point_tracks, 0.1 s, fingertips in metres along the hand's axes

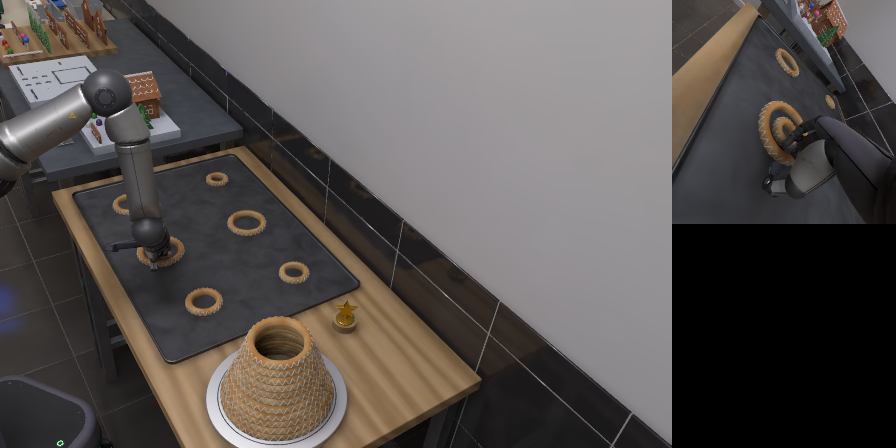R -432 93 1485, -8 80 60, -8 -60 79, 16, tips 14 19 91, 14 59 92, 6 37 62, -8 34 55. Base. Camera 1022, 9 -80 -60
0: (151.2, 221.9, 1.414)
1: (154.9, 266.5, 1.471)
2: (157.1, 256.8, 1.500)
3 thumb: (0.014, 0.019, 0.091)
4 index: (0.014, 0.059, 0.092)
5 middle: (0.006, 0.037, 0.062)
6 ring: (-0.008, 0.034, 0.055)
base: (0.000, 0.000, 0.000)

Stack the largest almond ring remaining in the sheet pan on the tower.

0: (152.6, 225.4, 1.422)
1: (155.9, 269.7, 1.480)
2: (158.1, 260.0, 1.508)
6 ring: (-0.008, 0.034, 0.056)
